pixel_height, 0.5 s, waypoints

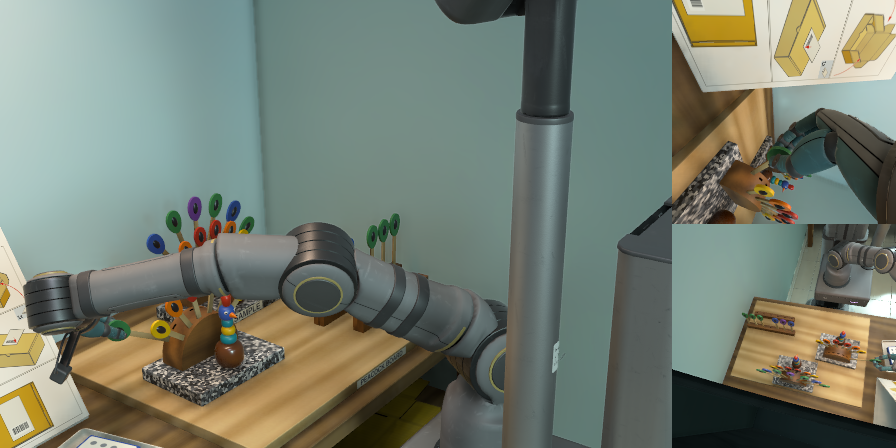R -322 589 1163, 54 64 55, -71 -2 71, 3, tips 12 32 104, 18 47 104, 3 49 104. Base. Camera 717, -1 35 94, 100 2 0

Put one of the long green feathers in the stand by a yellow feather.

R120332122500500500497t500508497i499496498m500496498 B500500500
